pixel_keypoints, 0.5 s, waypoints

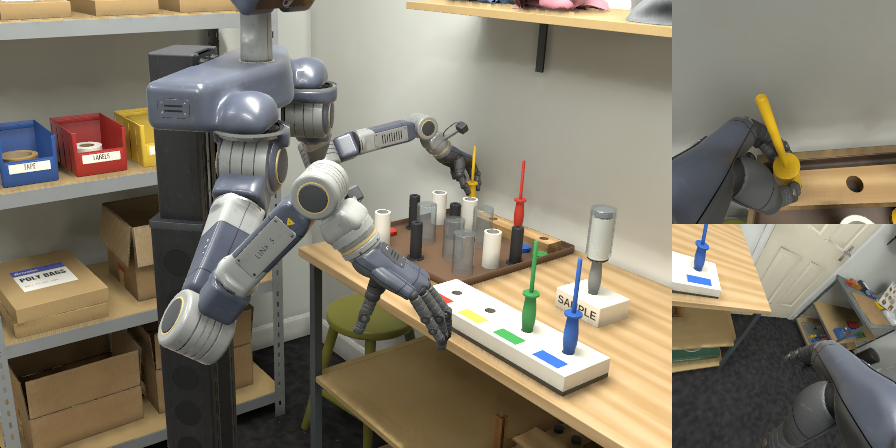R 92 151 1095, -1 94 34, 98 7 -17, 96, tips 15 -12 123, 21 106 124, 4 106 125, -13 107 122, -28 104 102. L 378 -99 2155, 32 94 6, -62 26 -74, 22, tips 15 -28 125, 24 -66 126, 6 -64 126, -10 -40 66, -21 -39 59. Base. Camera 731, 1 -94 -34

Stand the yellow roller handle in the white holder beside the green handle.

R566540500523651500604663500 L620388501631450504635447498t501483495i499510498m500509497r500500498l500499498 B500500500
